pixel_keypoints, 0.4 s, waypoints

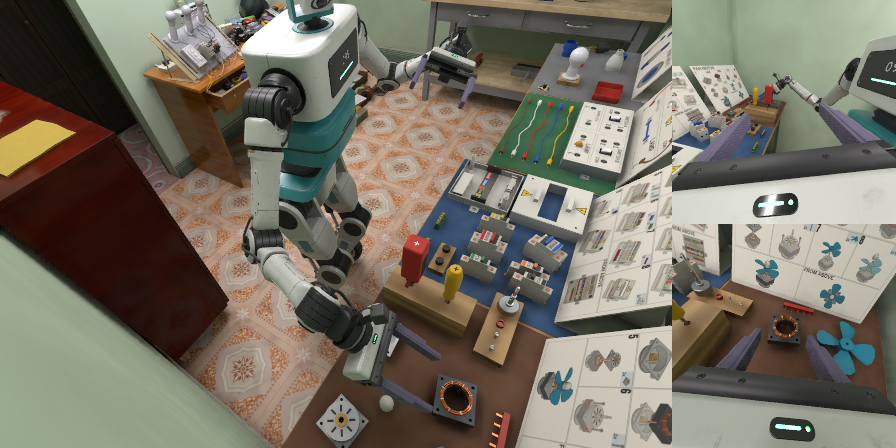R 171 289 635, 78 57 26, -34 73 -59, 84. L 271 -349 911, -41 76 -51, -90 -42 10, 128. Base. Camera 759, -10 -65 -75

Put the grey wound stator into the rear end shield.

R547693500599691509589787494 L611268500
